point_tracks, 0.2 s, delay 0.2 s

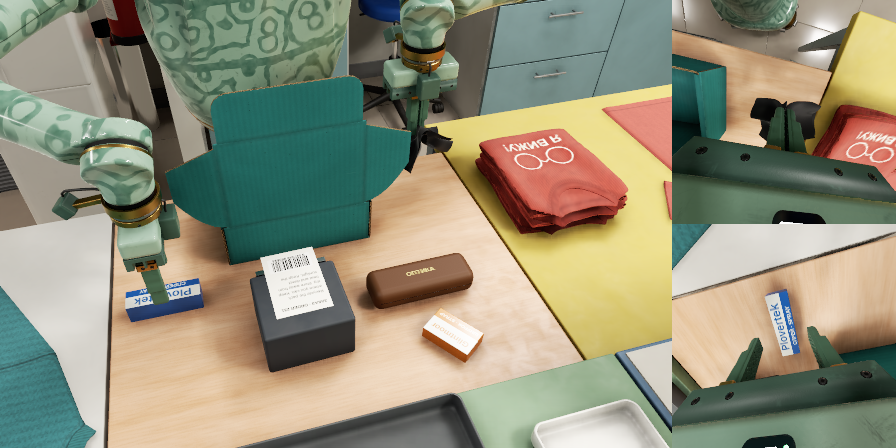R -247 72 786, 1 73 69, -25 -66 71, 64. L 137 -169 969, 2 72 69, 97 -19 17, 2. Base. Camera 656, -2 -73 -68
0: (135.9, 210.9, 0.703)
1: (158.7, 297.4, 0.756)
2: (157.3, 253.8, 0.815)
10: (420.5, 61.0, 0.886)
11: (420.6, 124.1, 0.971)
12: (408.5, 126.2, 0.967)
base: (0.000, 0.000, 0.000)

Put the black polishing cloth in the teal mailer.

0: (135.9, 211.2, 0.704)
1: (158.6, 297.6, 0.756)
2: (157.3, 254.0, 0.815)
10: (376.6, 41.0, 0.828)
11: (383.3, 109.1, 0.914)
12: (371.5, 111.5, 0.911)
